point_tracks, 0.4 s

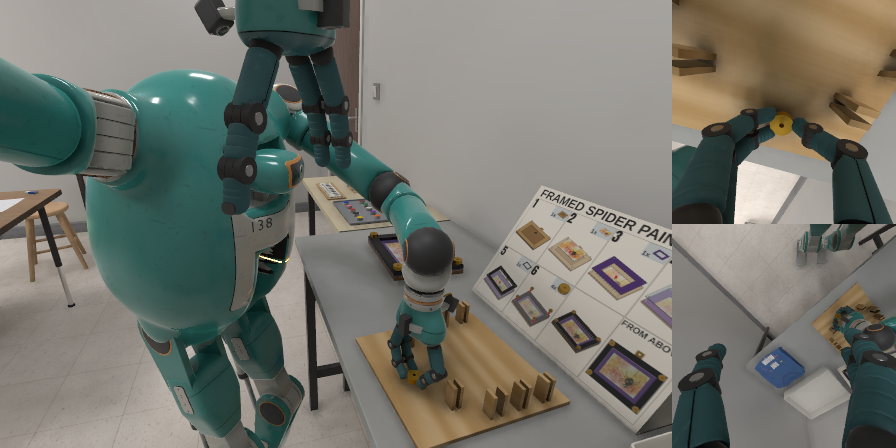R -34 -46 306, 0 93 37, 42 -34 84, 126, tips 0 -75 146, 12 74 147, -12 74 147. L 136 257 632, 0 93 37, 53 32 -79, 16, tips 0 17 145, 12 -16 146, -12 -17 146. Base. Camera 1264, -1 -93 -37
0: (286.1, -0.2, 0.262)
1: (236.4, 190.1, 0.245)
2: (331.7, 151.7, 0.367)
3: (0.000, -0.075, 0.146)
4: (0.012, 0.074, 0.147)
5: (-0.012, 0.074, 0.147)
10: (420.5, 314.8, 0.587)
11: (421.9, 380.4, 0.618)
12: (407.2, 366.9, 0.646)
13: (0.000, 0.017, 0.145)
14: (0.012, -0.016, 0.146)
15: (-0.012, -0.017, 0.146)
base: (0.000, 0.000, 0.000)

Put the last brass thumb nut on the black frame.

0: (285.9, -0.3, 0.262)
1: (236.2, 190.0, 0.245)
2: (331.5, 151.6, 0.367)
10: (424.4, 280.7, 0.593)
11: (422.6, 344.4, 0.631)
12: (412.8, 337.9, 0.646)
13: (0.000, 0.002, 0.138)
14: (0.012, -0.004, 0.141)
15: (-0.012, -0.005, 0.142)
